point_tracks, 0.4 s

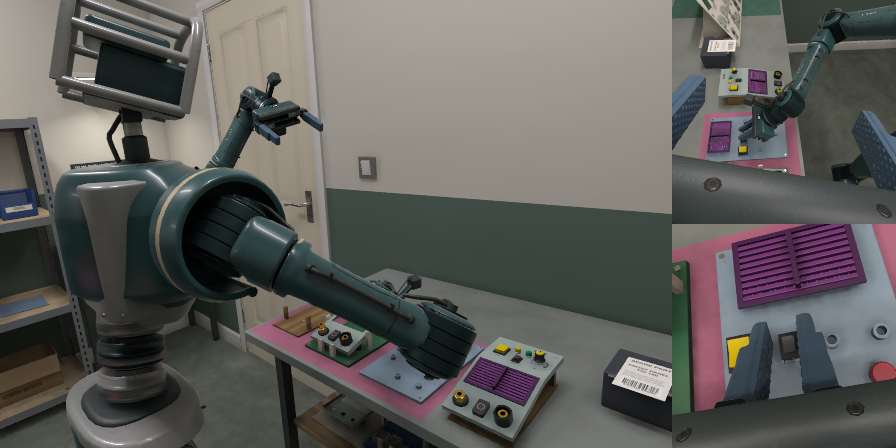R 197 263 995, 56 53 64, 71 11 -70, 20. L -90 -216 993, 61 53 -59, -80 37 -48, 110. Base. Camera 547, -7 -97 -22
0: (394.5, 314.3, 0.917)
1: (411.1, 331.4, 1.008)
2: (425.2, 336.3, 0.981)
10: (270.9, 112.3, 1.064)
11: (273.2, 138.9, 0.961)
12: (319.4, 124.5, 1.024)
base: (0.000, 0.000, 0.000)

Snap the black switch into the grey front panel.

0: (394.4, 323.4, 0.924)
1: (411.2, 339.6, 1.015)
2: (425.1, 344.8, 0.987)
10: (270.9, 112.4, 1.064)
11: (273.2, 138.9, 0.961)
12: (319.4, 124.6, 1.024)
